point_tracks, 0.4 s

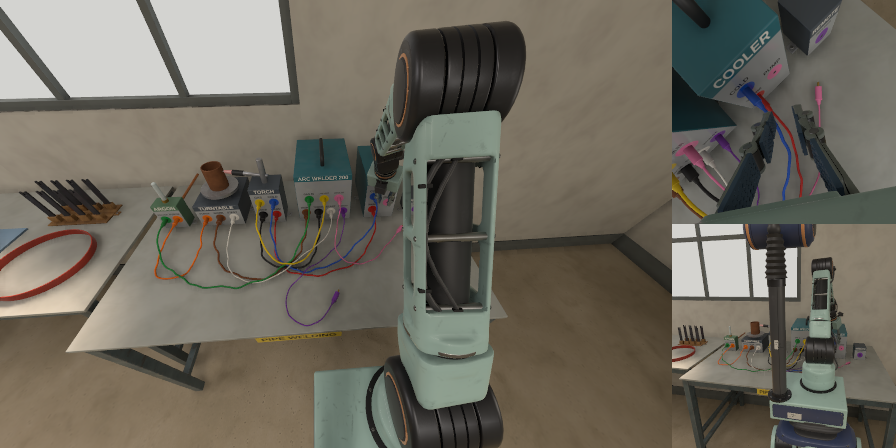R 177 -90 816, 18 36 91, 90 31 -30, 26. Base. Head -4 46. Camera 1481, 0 -70 -72
0: (384.1, 180.9, 0.706)
1: (377.4, 196.7, 0.823)
2: (389.7, 200.2, 0.809)
base: (0.000, 0.000, 0.000)
head: (-0.071, 0.802)

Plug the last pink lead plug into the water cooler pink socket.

0: (400.2, 189.8, 0.741)
1: (394.8, 204.0, 0.857)
2: (406.0, 209.0, 0.837)
head: (-0.068, 0.801)
